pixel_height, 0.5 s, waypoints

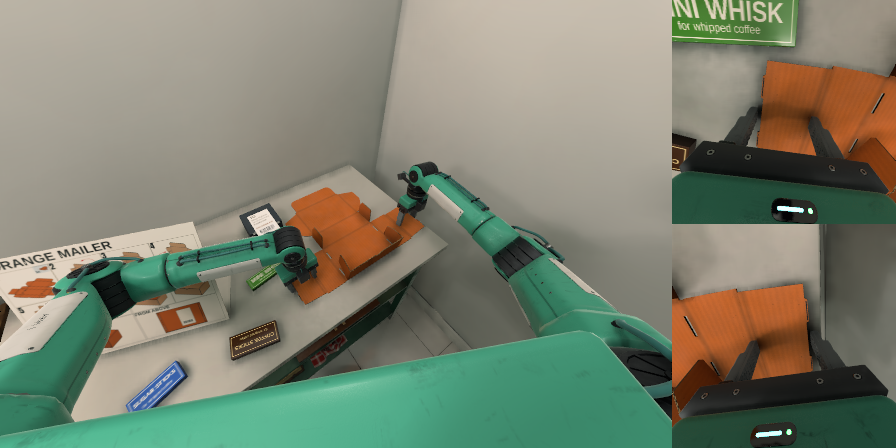R 279 655 601, -4 100 -4, 81 6 58, 72. L -105 655 331, 5 100 3, 82 -6 58, 72. Base. Head -9 49. Camera 672, 0 75 66, 100 0 0

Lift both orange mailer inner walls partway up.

R404219014500500500500 L304280014500500500500 B500500500
